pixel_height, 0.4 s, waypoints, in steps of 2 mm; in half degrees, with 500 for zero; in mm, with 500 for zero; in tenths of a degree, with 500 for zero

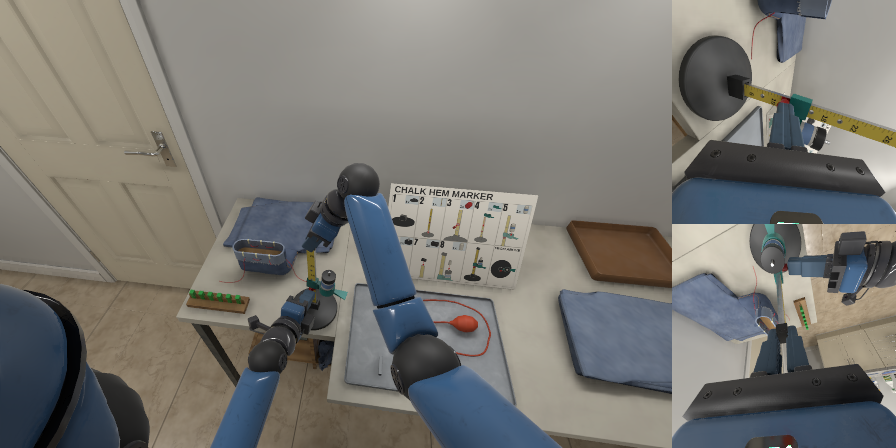R -58 565 485, -44 89 14, -30 0 -95, 13. L -72 742 450, 30 36 88, 14 -93 33, 0. Base. Camera 1672, 0 72 69, 100 0 0

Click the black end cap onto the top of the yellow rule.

R310239555497500498487 L308294465500500500500 B500500500
